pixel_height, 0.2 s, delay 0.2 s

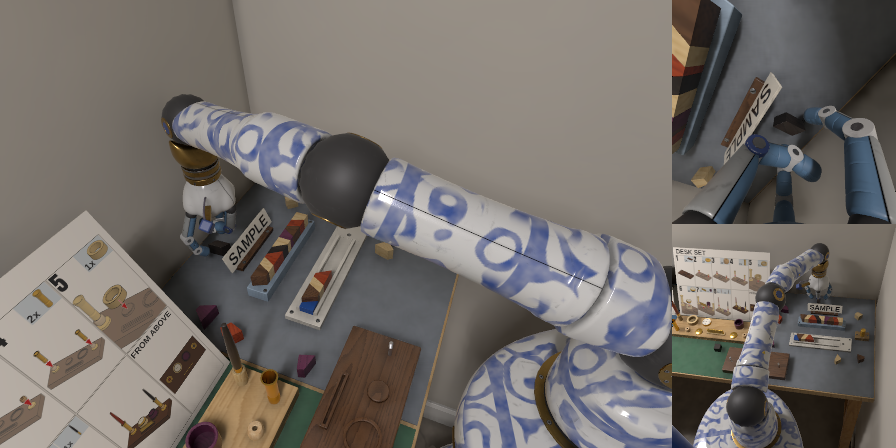R -226 569 584, 0 100 0, -95 0 32, 49, tips 0 28 102, 30 17 146, -29 17 147. Base. Camera 606, -1 67 74, 100 2 0

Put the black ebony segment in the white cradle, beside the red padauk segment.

R221244024500500500501t500500500i500500500m500500500 B500500500
